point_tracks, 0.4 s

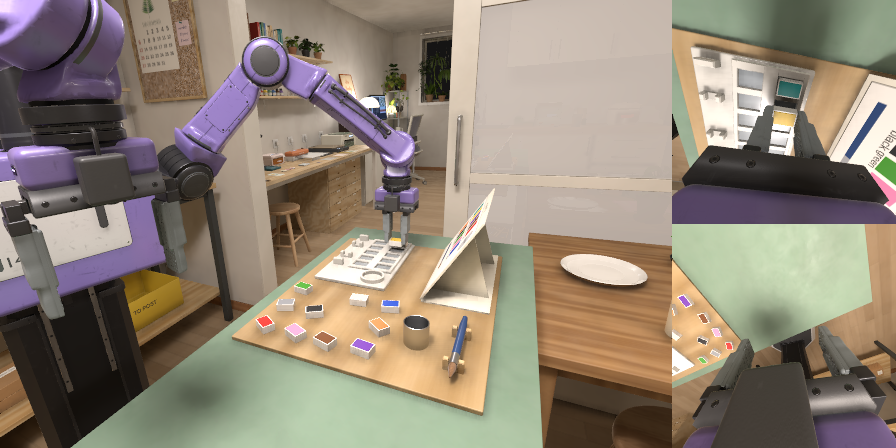R -201 49 332, 5 95 31, -68 26 -69, 94. L 149 33 881, 4 95 31, 90 10 -43, 31. Base. Camera 371, -5 -95 -31
0: (83.8, 144.9, 0.295)
1: (178.7, 256.1, 0.371)
2: (42.7, 301.3, 0.293)
10: (395.7, 188.7, 0.844)
11: (405.5, 237.6, 0.870)
12: (385.4, 235.2, 0.892)
base: (0.000, 0.000, 0.000)

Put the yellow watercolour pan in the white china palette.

0: (82.8, 145.1, 0.294)
1: (178.1, 256.4, 0.371)
2: (41.7, 301.9, 0.293)
10: (396.0, 190.5, 0.847)
11: (404.6, 239.0, 0.874)
12: (387.3, 236.9, 0.893)
